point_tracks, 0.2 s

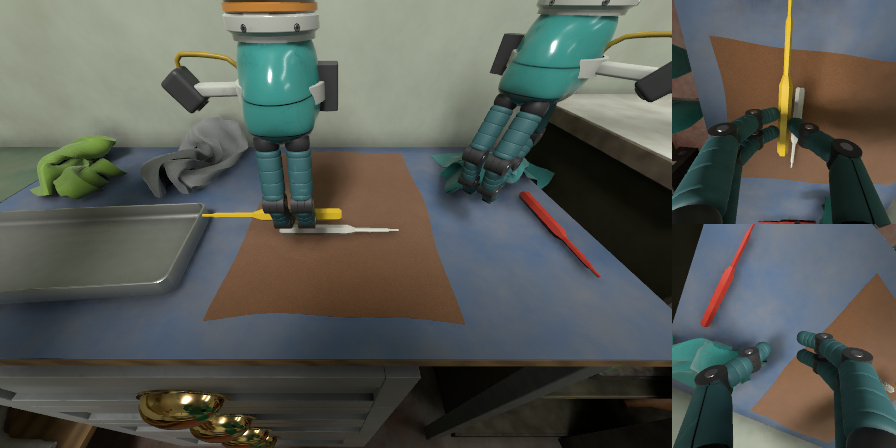R 185 -53 282, 0 73 68, -79 41 -45, 28, tips 0 -24 146, 12 22 146, -12 22 147. L -40 -18 260, 0 73 69, 0 -69 73, 8, tips 0 13 145, 12 -13 147, -12 -12 147. Base. Head 0 43. Camera 1049, 0 -73 -68
0: (555.5, 54.7, 0.200)
1: (501.3, 171.6, 0.292)
2: (480.8, 185.2, 0.271)
3: (0.000, -0.024, 0.146)
4: (0.012, 0.022, 0.146)
5: (-0.012, 0.022, 0.147)
10: (280.6, 81.1, 0.178)
11: (299.7, 198.5, 0.270)
12: (296.8, 214.9, 0.249)
13: (0.000, 0.013, 0.145)
14: (0.012, -0.013, 0.147)
15: (-0.012, -0.012, 0.147)
base: (0.000, 0.000, 0.000)
head: (0.003, 0.749)

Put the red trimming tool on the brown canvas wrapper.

0: (572.5, 61.4, 0.205)
1: (517.3, 175.3, 0.295)
2: (493.1, 186.7, 0.277)
10: (299.6, 86.1, 0.179)
11: (311.9, 203.4, 0.268)
12: (310.6, 215.1, 0.254)
13: (0.000, 0.004, 0.141)
14: (0.012, -0.006, 0.144)
15: (-0.012, -0.005, 0.144)
